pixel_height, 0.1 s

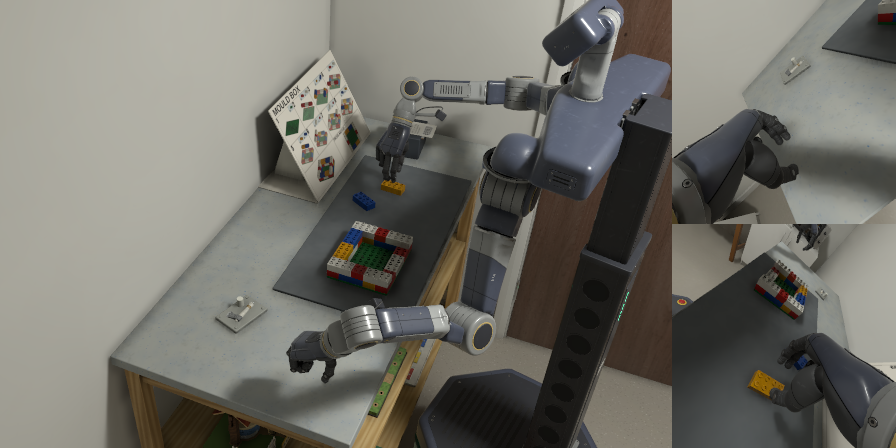R 202 1194 1764, 0 100 -1, -46 -1 -89, 39, tips 15 20 124, 24 73 126, 7 74 125, -10 40 66, -22 39 59. L -12 1190 1025, 0 100 -1, 83 0 -56, 39, tips 15 -19 124, 24 -73 125, 7 -73 125, -10 -40 66, -21 -39 59. Base. Camera 1269, 2 62 79, 100 -3 0

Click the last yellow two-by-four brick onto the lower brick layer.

R393175059501501499499t500500500i500500500m500499500r500500500l500500500 L313370079500500500501t500500500i500500500m500500500r500500500l500500500
